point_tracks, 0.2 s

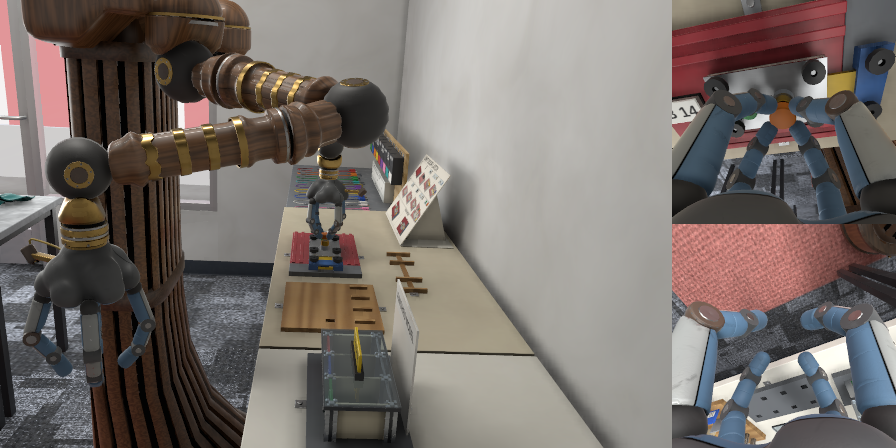R -350 198 821, -5 96 29, 93 -6 37, 60, tips 0 -40 179, 40 0 179, 0 40 179, -40 0 179. L -34 27 1817, -6 96 29, 61 26 -75, 27, tips 0 22 179, 24 0 178, 0 -25 179, -23 0 179. Base. Camera 644, 5 -96 -29
0: (88.1, 282.7, 0.786)
1: (63.9, 363.4, 0.806)
2: (123.5, 355.1, 0.836)
3: (0.000, -0.040, 0.179)
4: (0.040, 0.000, 0.179)
5: (0.000, 0.040, 0.179)
6: (-0.040, 0.000, 0.179)
10: (326.6, 195.2, 1.782)
11: (329.0, 233.5, 1.799)
12: (320.2, 229.4, 1.834)
13: (0.000, 0.022, 0.179)
14: (0.024, 0.000, 0.178)
15: (0.000, -0.025, 0.179)
16: (-0.023, 0.000, 0.179)
base: (0.000, 0.000, 0.000)

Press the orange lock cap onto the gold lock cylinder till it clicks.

3: (0.000, -0.039, 0.179)
10: (326.5, 198.1, 1.784)
11: (327.5, 235.6, 1.807)
12: (321.4, 232.7, 1.831)
13: (0.000, 0.014, 0.175)
14: (0.013, 0.000, 0.173)
15: (0.000, -0.012, 0.173)
16: (-0.012, 0.000, 0.173)
